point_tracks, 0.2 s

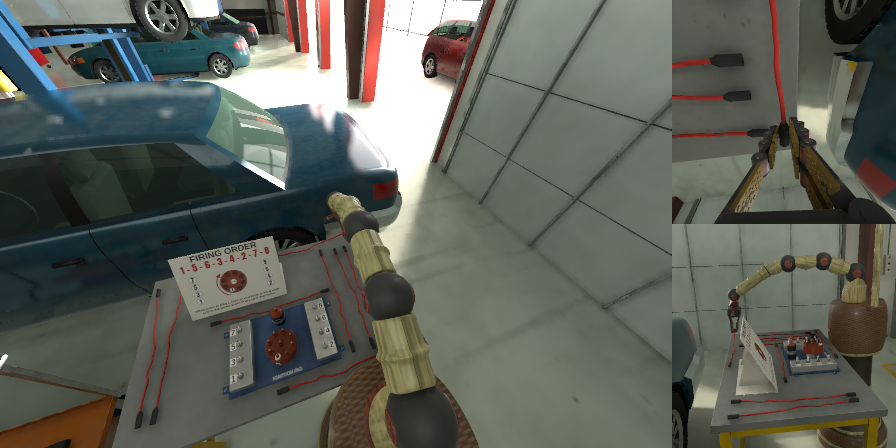R 67 38 1283, 25 54 80, -31 -74 60, 17. Base. Camera 1013, 0 -70 -72
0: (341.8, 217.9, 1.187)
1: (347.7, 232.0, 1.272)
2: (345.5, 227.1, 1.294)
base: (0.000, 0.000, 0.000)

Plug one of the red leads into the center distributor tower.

0: (341.8, 218.0, 1.189)
1: (347.2, 231.0, 1.279)
2: (346.0, 228.3, 1.291)
